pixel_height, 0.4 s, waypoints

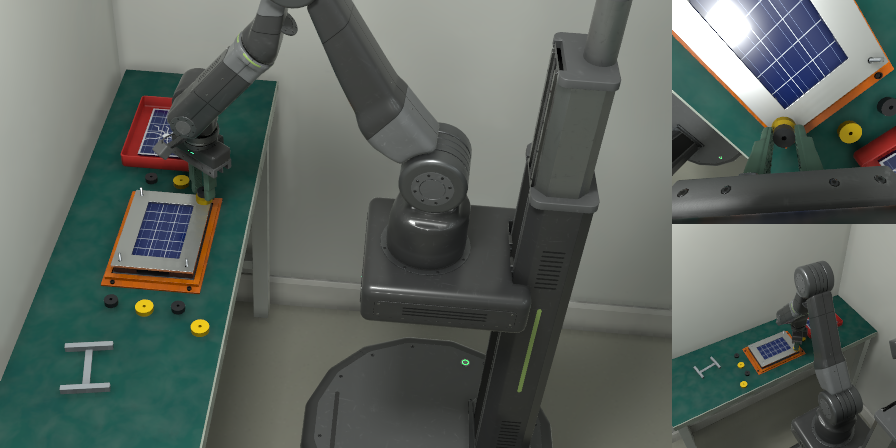R -202 1319 1523, 0 100 0, -76 0 64, 24. Base. Camera 1376, 3 68 74, 100 -4 0

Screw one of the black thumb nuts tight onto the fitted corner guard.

R203189056500610500494
